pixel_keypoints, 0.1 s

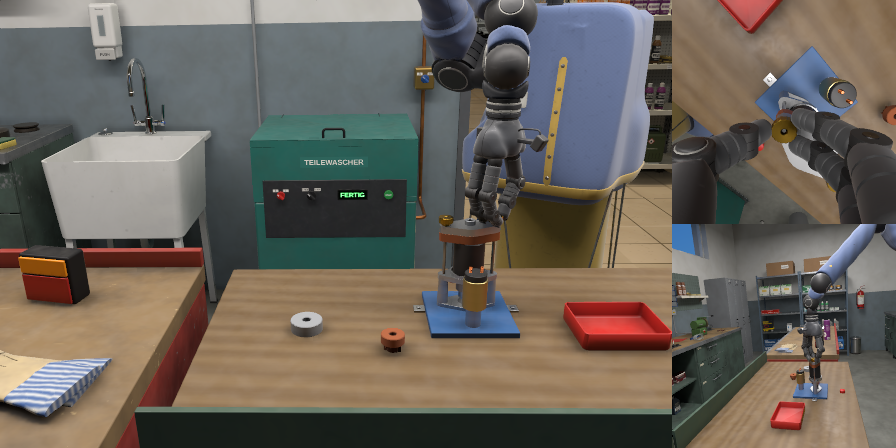R 298 -22 1132, 2 94 34, -75 24 -61, 17, tips 0 -24 177, 15 16 178, -15 16 178. Base. Camera 578, -2 -94 -34

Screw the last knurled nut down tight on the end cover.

R663387500661479495655482505t500521491i500489494m500489494 B500500500
